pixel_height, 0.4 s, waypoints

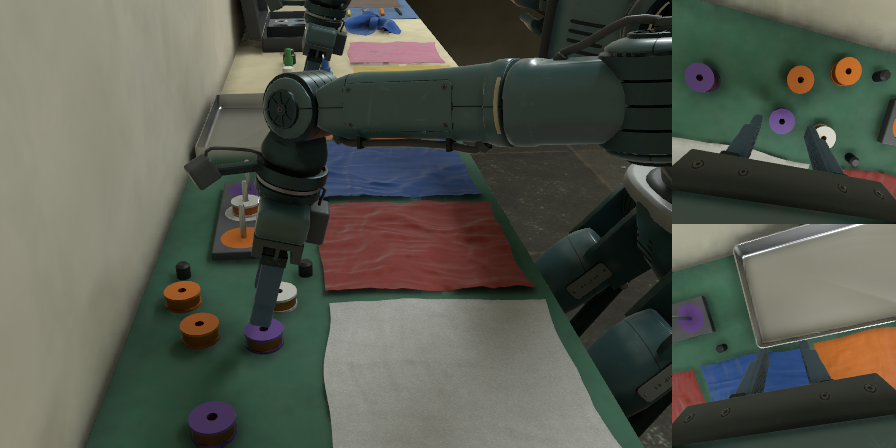R -57 337 1191, -25 97 -1, -5 0 100, 43. L -80 391 617, -24 97 -2, -4 1 100, 60. Base. Camera 449, -1 45 89, 100 1 0

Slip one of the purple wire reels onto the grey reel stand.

R309087113500500500497 L262302051500499501497 B500500500
